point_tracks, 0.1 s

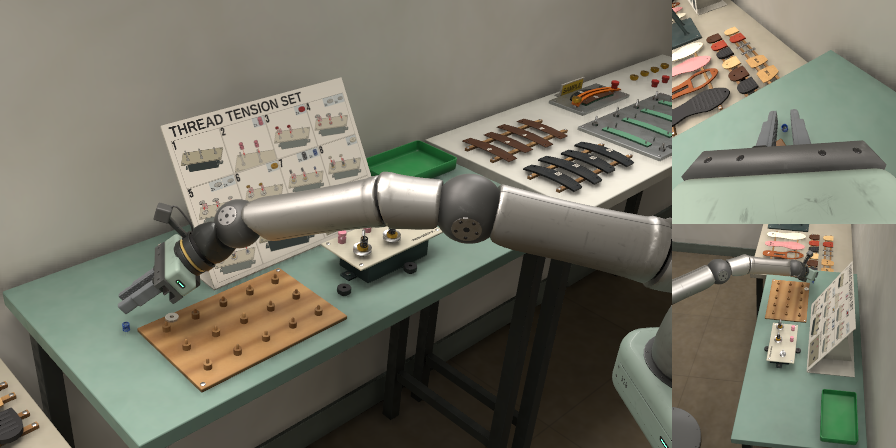R -336 123 1304, -82 55 15, -18 -50 85, 18. Base. Camera 1685, 4 -86 -50
0: (185.7, 258.6, 1.286)
1: (126.4, 306.2, 1.288)
2: (127.3, 292.4, 1.320)
base: (0.000, 0.000, 0.000)

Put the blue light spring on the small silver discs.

0: (183.6, 263.7, 1.287)
1: (123.8, 310.3, 1.290)
2: (125.1, 296.3, 1.323)
